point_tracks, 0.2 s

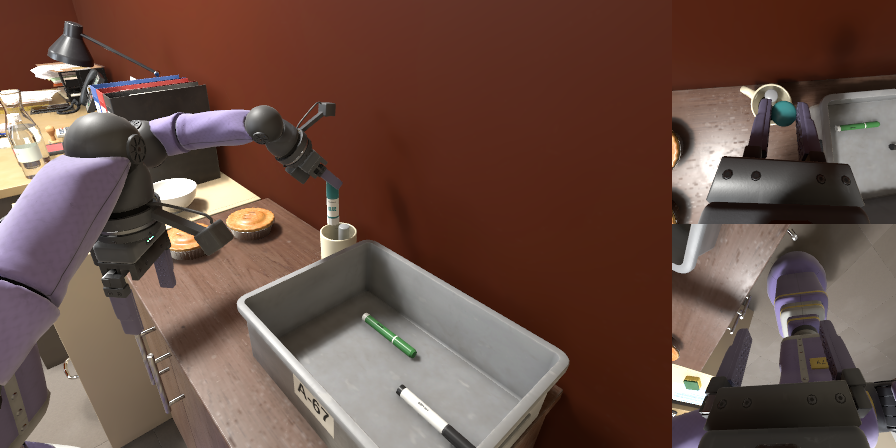R -211 85 457, 0 87 49, -10 49 -87, 68. L -8 -87 791, 63 45 63, 47 42 -77, 24. Camera 542, -1 -87 -50
0: (121.6, 203.6, 0.398)
1: (167.4, 274.6, 0.495)
2: (128.5, 325.4, 0.419)
10: (287.6, 143.8, 0.715)
11: (336.0, 182.5, 0.774)
12: (325.7, 175.0, 0.808)

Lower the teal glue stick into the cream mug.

0: (121.7, 203.7, 0.398)
1: (167.4, 274.7, 0.495)
2: (128.5, 325.6, 0.419)
10: (287.8, 145.7, 0.726)
11: (334.5, 182.5, 0.789)
12: (325.3, 176.1, 0.818)
